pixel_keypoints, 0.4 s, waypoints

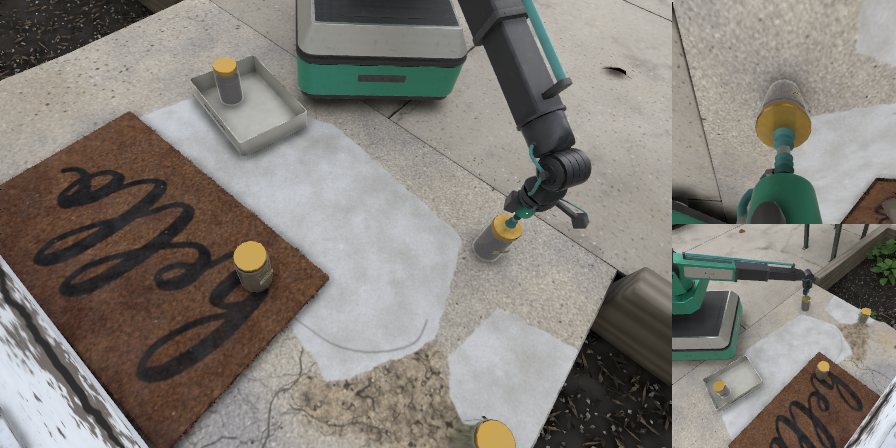R 391 0 823, -7 50 86, -35 80 -49, 0. Camera 813, 7 -50 -86

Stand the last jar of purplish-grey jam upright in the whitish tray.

R696460519670498517669509517
